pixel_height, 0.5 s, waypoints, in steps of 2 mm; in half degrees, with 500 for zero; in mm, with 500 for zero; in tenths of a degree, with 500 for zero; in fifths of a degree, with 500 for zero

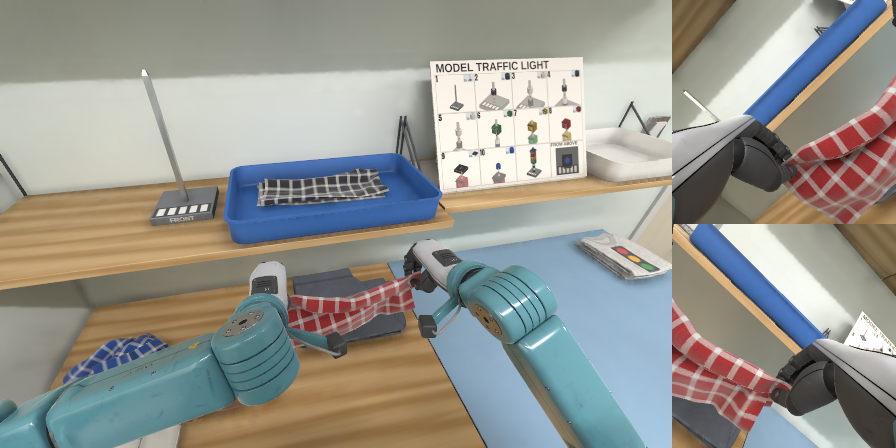R 145 401 405, -10 90 42, -19 -43 88, 1, tips 16 41 122, 22 58 125, 4 56 124. L -101 399 349, -10 90 43, 19 44 -88, 0, tips 16 -41 123, 21 -55 125, 4 -56 124. Base. Head -13 34. Camera 1509, 0 57 82, 100 0 0

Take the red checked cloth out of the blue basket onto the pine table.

R411288541500500500499t502513495i499490496m500497499 L277311542500500500500t501487495i499511496m500502499 B500500500 E500501
